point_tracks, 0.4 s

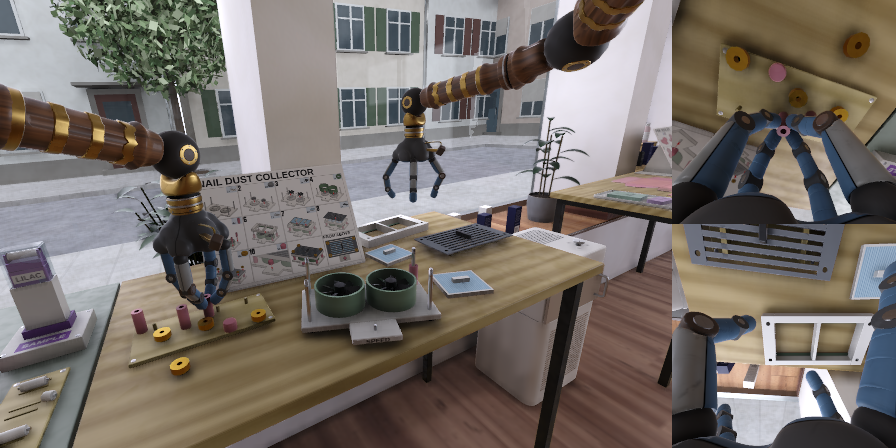R 255 -103 1057, 6 95 31, -97 -2 22, 111, tips 0 -65 179, 146 0 158, 0 66 179, -146 0 158. L -266 146 647, 6 95 31, 0 32 -95, 16, tips 0 18 180, 19 0 180, 1 -18 180, -17 0 180. Base. Camera 378, -6 -95 -31
0: (412.5, 155.3, 1.020)
1: (432.5, 191.9, 1.043)
2: (391.8, 192.1, 1.072)
3: (0.000, -0.065, 0.179)
4: (0.146, 0.000, 0.158)
5: (0.000, 0.066, 0.179)
6: (-0.146, 0.000, 0.158)
10: (192.4, 239.8, 0.609)
11: (200.4, 299.6, 0.630)
12: (207.4, 290.2, 0.664)
13: (0.000, 0.018, 0.180)
14: (0.019, 0.000, 0.180)
15: (0.001, -0.018, 0.180)
16: (-0.017, 0.000, 0.180)
base: (0.000, 0.000, 0.000)

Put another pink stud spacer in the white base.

0: (412.5, 155.4, 1.020)
1: (432.5, 191.9, 1.043)
2: (391.5, 192.1, 1.072)
4: (0.146, 0.000, 0.157)
10: (191.7, 237.7, 0.608)
11: (201.5, 295.5, 0.636)
12: (205.4, 290.4, 0.655)
13: (0.000, 0.009, 0.174)
14: (0.007, 0.000, 0.172)
15: (0.000, -0.005, 0.172)
16: (-0.004, 0.000, 0.172)
